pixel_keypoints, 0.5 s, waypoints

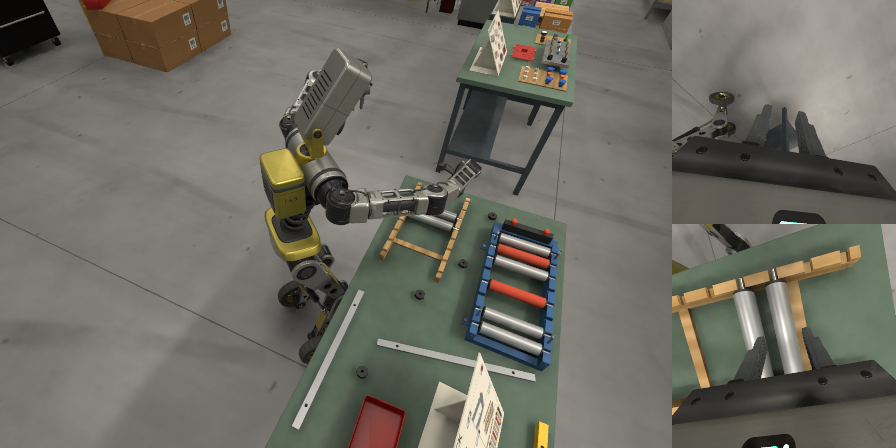R 423 -98 1528, -36 49 80, 45 -65 61, 50. L 107 -595 1883, -1 67 74, 95 -23 23, 34. Base. Camera 1155, 2 -67 -74

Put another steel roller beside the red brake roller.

R614456532595487530600471530 L521291500
